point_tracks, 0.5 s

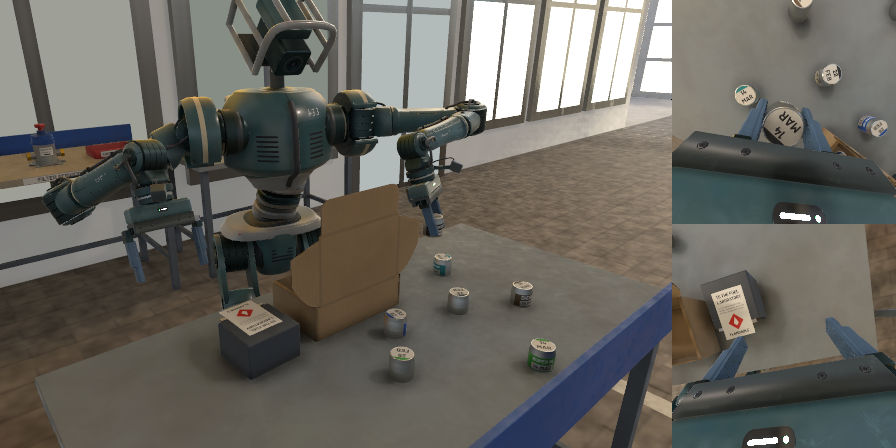R -303 79 923, 23 97 6, -77 21 -60, 110. L 249 8 1228, 31 93 19, -44 32 -84, 46. Base. Camera 596, 0 -94 -35
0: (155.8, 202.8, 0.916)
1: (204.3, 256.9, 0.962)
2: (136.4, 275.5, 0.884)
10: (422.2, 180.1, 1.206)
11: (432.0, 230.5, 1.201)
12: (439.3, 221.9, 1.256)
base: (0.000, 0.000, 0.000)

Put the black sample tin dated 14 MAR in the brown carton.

0: (155.7, 202.8, 0.916)
1: (204.2, 256.9, 0.962)
2: (136.3, 275.5, 0.884)
10: (375.8, 182.0, 1.182)
11: (383.8, 233.0, 1.181)
12: (394.2, 226.8, 1.219)
